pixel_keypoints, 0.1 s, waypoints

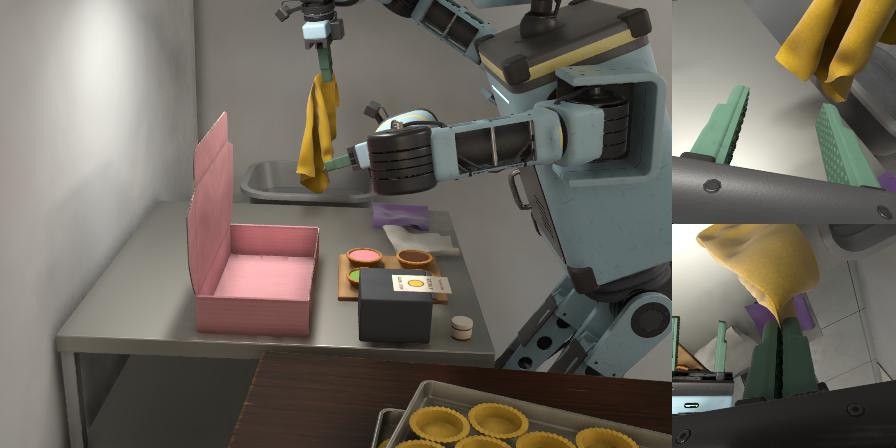R -18 -316 1611, 13 87 48, 21 -50 84, 2. L 9 -126 1558, -72 16 68, 64 -24 73, 51. Base. Camera 580, 3 -94 -35

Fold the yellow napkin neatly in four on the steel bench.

R483193500491278502492275498 L540394505509405506485414508 B500500500
